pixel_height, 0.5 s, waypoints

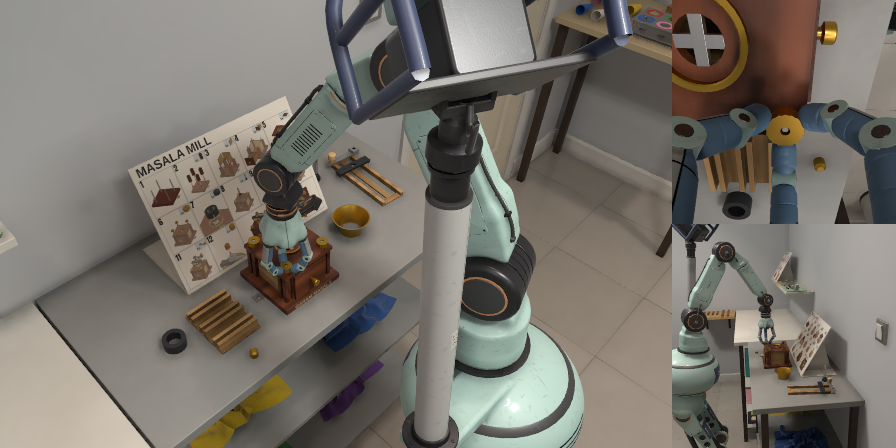R -89 930 866, 0 100 0, 28 0 -96, 20, tips 0 -18 146, 16 10 146, -14 8 146. Base. Camera 1049, 1 68 73, 100 -2 0

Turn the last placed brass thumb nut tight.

R284263119500633500485t500514493i480489489m518490489 B500500500
